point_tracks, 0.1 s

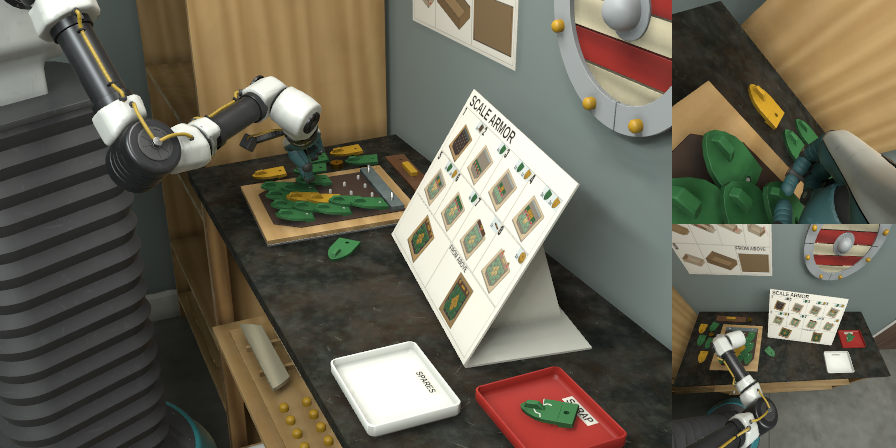R -56 -91 1803, 29 78 55, -28 -48 83, 0, tips 17 37 106, 19 56 108, 6 44 67, -10 42 59, -22 40 54. Base. Camera 748, -4 -90 -44
0: (288.0, 127.7, 1.737)
1: (308.4, 180.0, 1.795)
2: (305.8, 175.6, 1.812)
3: (0.017, 0.037, 0.106)
4: (0.019, 0.056, 0.108)
5: (0.006, 0.044, 0.067)
6: (-0.010, 0.042, 0.059)
7: (-0.022, 0.040, 0.054)
base: (0.000, 0.000, 0.000)

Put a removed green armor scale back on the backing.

0: (287.9, 128.3, 1.738)
1: (308.3, 180.5, 1.796)
2: (305.7, 176.2, 1.812)
3: (0.018, 0.039, 0.105)
4: (0.019, 0.053, 0.105)
5: (0.006, 0.044, 0.066)
6: (-0.011, 0.042, 0.059)
7: (-0.021, 0.040, 0.054)
